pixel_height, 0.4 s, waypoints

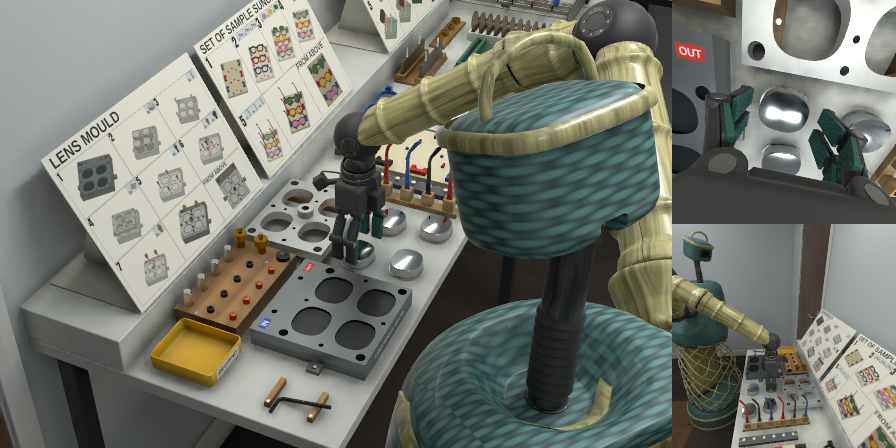R 36 1073 1413, 0 100 -1, 53 0 85, 83. Base. Camera 1115, 0 59 81, 100 1 0

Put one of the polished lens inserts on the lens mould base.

R357249023500500500500 B500500500
